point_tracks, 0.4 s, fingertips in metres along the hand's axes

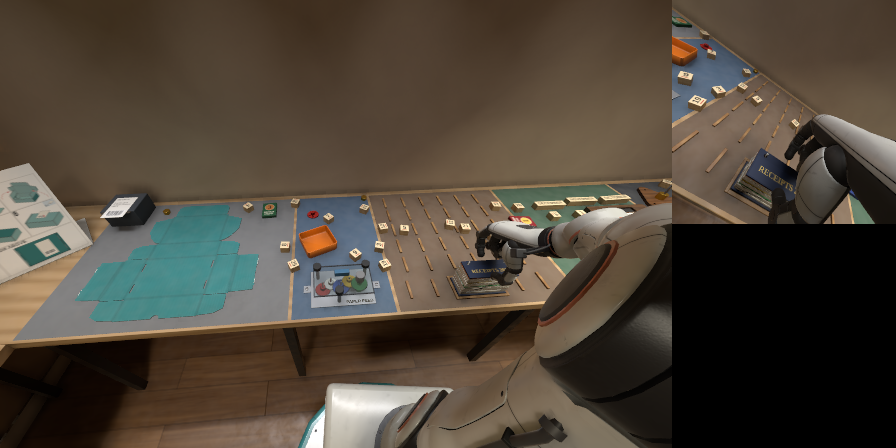R 421 116 696, -2 72 69, -5 -69 72, 34, tips 20 29 162, 22 105 163, 9 63 95, -14 59 83, -31 57 75. Base. Camera 1433, 0 -72 -69
0: (507.2, 235.2, 0.613)
1: (490.7, 272.8, 0.677)
2: (481.3, 257.1, 0.715)
3 thumb: (0.020, 0.029, 0.162)
4 index: (0.022, 0.105, 0.163)
5 middle: (0.009, 0.063, 0.095)
6 ring: (-0.014, 0.059, 0.083)
7 little: (-0.031, 0.057, 0.075)
base: (0.000, 0.000, 0.000)

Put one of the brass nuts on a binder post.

0: (513.8, 225.0, 0.588)
1: (496.4, 265.1, 0.651)
2: (486.3, 249.3, 0.690)
3 thumb: (0.022, 0.028, 0.162)
5 middle: (0.009, 0.062, 0.105)
6 ring: (-0.014, 0.056, 0.091)
7 little: (-0.030, 0.054, 0.082)
